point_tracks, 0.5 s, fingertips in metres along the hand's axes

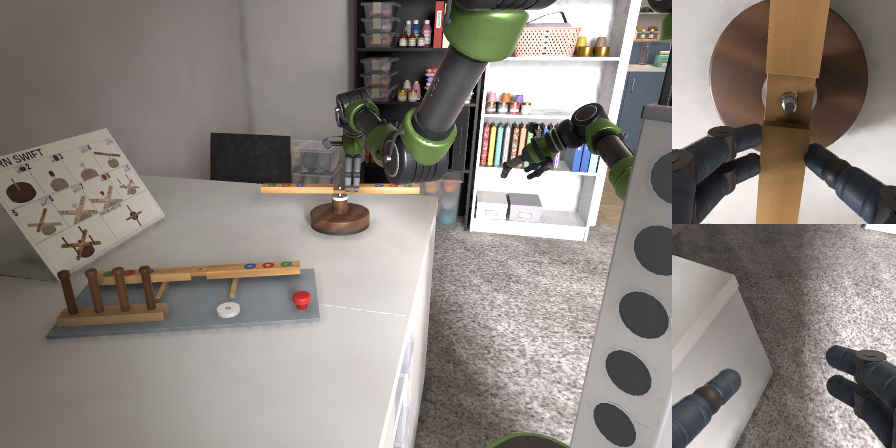R 504 -141 1319, -17 40 90, 97 -10 22, 59, tips 0 -39 145, 12 37 146, -12 37 146. L 46 -111 1324, -2 93 36, 7 -36 93, 26, tips 0 22 144, 12 -21 146, -12 -21 146. Base. Camera 511, -1 -93 -37
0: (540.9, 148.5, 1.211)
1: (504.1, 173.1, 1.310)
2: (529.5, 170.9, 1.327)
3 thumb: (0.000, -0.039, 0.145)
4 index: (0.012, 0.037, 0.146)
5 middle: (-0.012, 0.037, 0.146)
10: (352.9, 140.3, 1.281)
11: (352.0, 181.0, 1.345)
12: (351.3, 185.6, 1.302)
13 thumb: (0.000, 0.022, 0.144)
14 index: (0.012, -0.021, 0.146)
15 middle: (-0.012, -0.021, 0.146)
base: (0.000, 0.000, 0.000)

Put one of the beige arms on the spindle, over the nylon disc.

0: (540.8, 148.5, 1.211)
1: (503.9, 173.1, 1.310)
2: (529.4, 170.9, 1.328)
4 index: (0.012, 0.038, 0.146)
5 middle: (-0.012, 0.038, 0.146)
10: (352.8, 145.0, 1.285)
11: (351.9, 185.0, 1.353)
12: (351.1, 190.4, 1.304)
13 thumb: (0.000, 0.026, 0.145)
14 index: (0.012, -0.025, 0.147)
15 middle: (-0.012, -0.025, 0.146)
